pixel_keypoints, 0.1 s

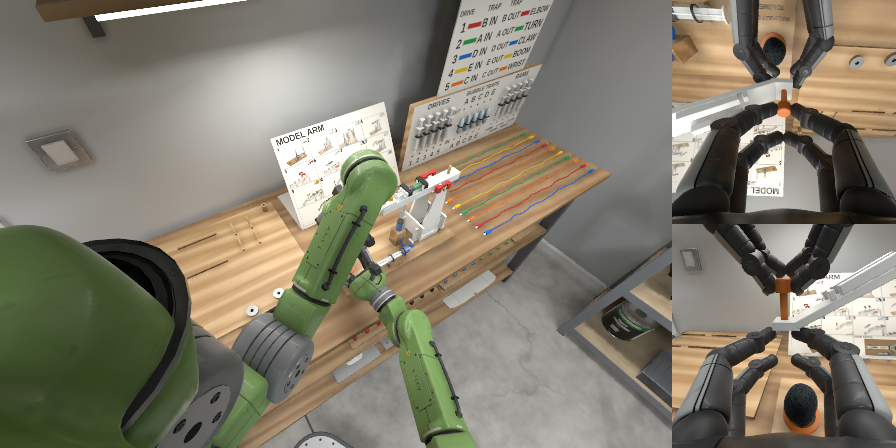R 8 68 773, -61 -64 46, 79 -47 38, 16, tips 18 -16 146, 18 16 147, -18 16 146, -18 -16 146. L -3 5 721, -22 31 93, -85 41 -34, 11, tips 18 13 147, 18 -14 147, -18 -7 144, -18 6 144. Base. Head 29 49. Camera 759, 0 -66 -75

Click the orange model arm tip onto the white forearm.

R532589500495544498508532502t500500500i500500500m500500500r500500500 L511477507494506509501501504t500494497i500510497m500502499r500498499 B500500500 E501500
